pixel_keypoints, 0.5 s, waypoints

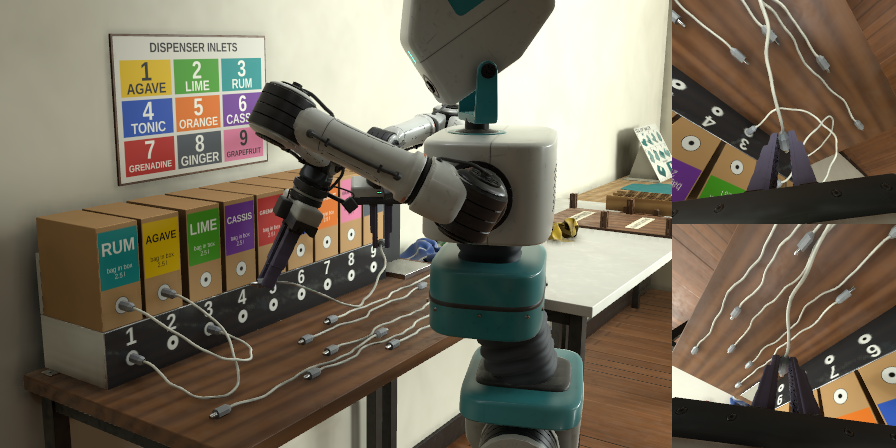R 103 39 1891, 4 80 60, -100 2 3, 16. L -130 105 1580, -43 89 15, 30 30 -91, 16. Base. Camera 1451, -1 -98 -21

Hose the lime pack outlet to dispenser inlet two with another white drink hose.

R498456426491525428482526422 L412490438390571469393564460 B500500500
